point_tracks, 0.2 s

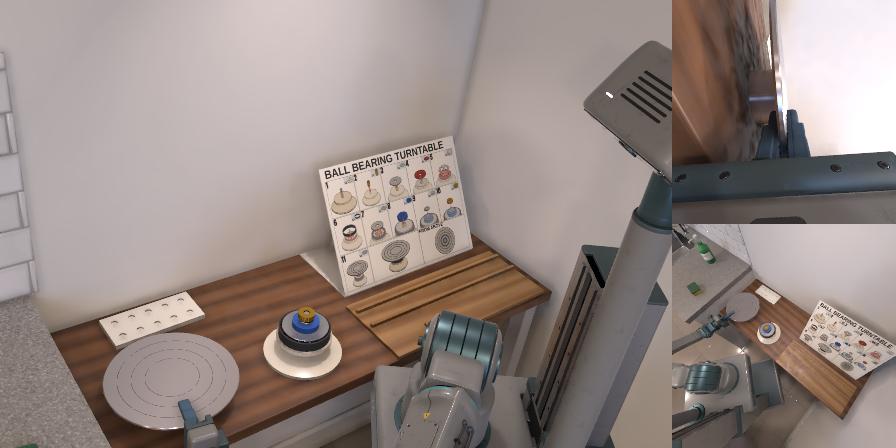R -271 333 1314, -43 -52 73, 10 -84 -54, 6. Base. Camera 1060, 10 -83 -54
0: (204.3, 459.3, 1.226)
1: (184.1, 413.5, 1.321)
2: (184.0, 403.5, 1.307)
base: (0.000, 0.000, 0.000)

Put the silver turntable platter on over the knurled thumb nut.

0: (204.5, 456.4, 1.222)
1: (184.2, 409.6, 1.315)
2: (184.1, 401.8, 1.305)
